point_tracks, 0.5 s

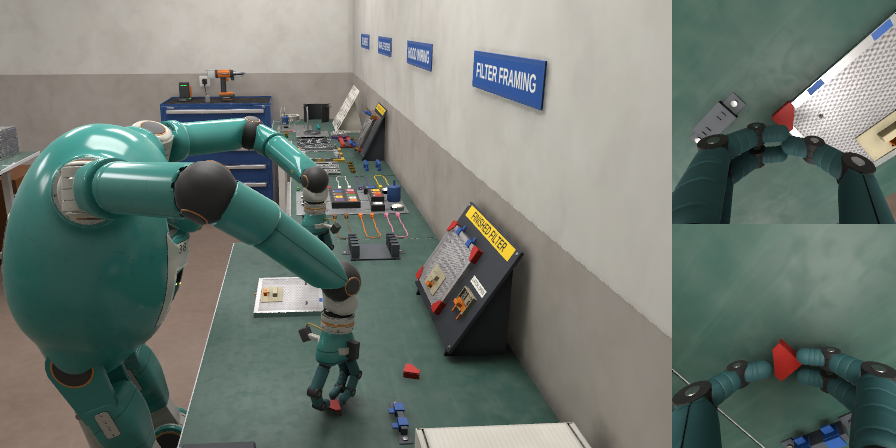R -8 330 1153, -7 98 19, 57 -12 81, 24, tips 0 -21 129, 12 20 131, -12 20 131. L -57 108 1723, -1 95 30, -67 22 -71, 0, tips 0 6 129, 12 -3 130, -12 -3 130. Base. Camera 676, 0 -95 -30
0: (335.2, 341.7, 1.130)
1: (323.8, 408.0, 1.135)
2: (337.6, 399.5, 1.171)
3: (0.000, -0.021, 0.129)
4: (0.012, 0.020, 0.131)
5: (-0.012, 0.020, 0.131)
10: (314.1, 220.6, 1.688)
11: (311.7, 263.7, 1.716)
12: (316.7, 261.7, 1.731)
13: (0.000, 0.006, 0.129)
14: (0.012, -0.003, 0.130)
15: (-0.012, -0.003, 0.130)
base: (0.000, 0.000, 0.000)

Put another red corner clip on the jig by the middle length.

0: (335.1, 343.2, 1.131)
1: (325.5, 408.4, 1.140)
2: (335.9, 402.0, 1.167)
3: (0.000, -0.016, 0.129)
4: (0.012, 0.014, 0.131)
5: (-0.012, 0.015, 0.131)
10: (314.1, 220.8, 1.688)
11: (311.6, 263.8, 1.716)
12: (316.7, 261.9, 1.731)
14: (0.012, -0.003, 0.129)
